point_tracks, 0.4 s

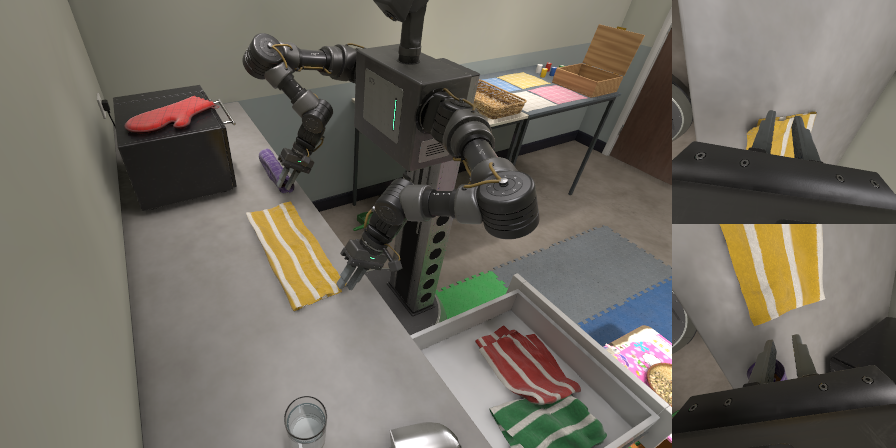R -180 -137 1379, -48 80 36, -77 -18 -62, 24. L 27 155 1026, -48 80 35, -76 -19 -62, 24. Camera 1739, 0 -78 -63
0: (298.5, 153.8, 1.336)
1: (288.4, 185.2, 1.392)
2: (277.7, 182.1, 1.365)
10: (369.0, 246.7, 0.984)
11: (338.8, 282.1, 1.013)
12: (351.6, 283.7, 1.040)

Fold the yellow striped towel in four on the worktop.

0: (297.3, 149.5, 1.328)
1: (287.8, 181.3, 1.386)
2: (277.0, 178.4, 1.359)
10: (363.7, 241.1, 0.979)
11: (327.5, 275.6, 1.002)
12: (355.0, 279.4, 1.050)
